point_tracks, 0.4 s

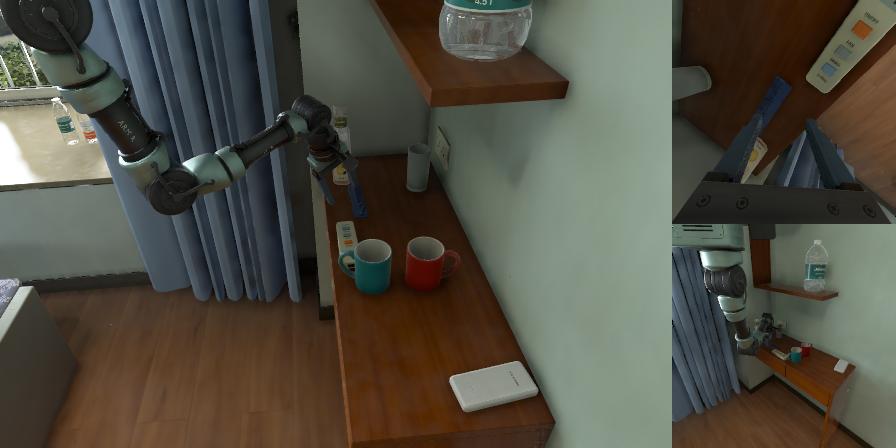R 14 -77 1109, 25 55 80, -78 61 -17, 59. Camera 682, -3 -79 -61
0: (327.5, 155.5, 1.013)
1: (354.3, 179.6, 1.116)
2: (327.8, 199.8, 1.102)

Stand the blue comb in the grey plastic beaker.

0: (347.0, 164.9, 1.012)
1: (367.5, 188.4, 1.119)
2: (336.6, 201.5, 1.112)
